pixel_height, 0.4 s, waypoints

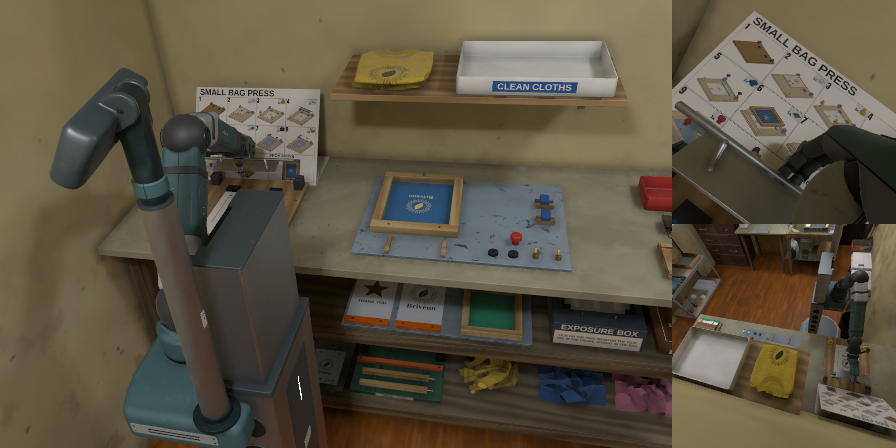R -343 888 1625, -8 95 31, 20 -29 93, 54, tips 14 13 124, 21 82 126, 4 82 125. Base. Camera 1004, -4 57 82, 100 7 0

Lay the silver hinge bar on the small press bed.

R249168095476503503485t501516498i500492499m500494499
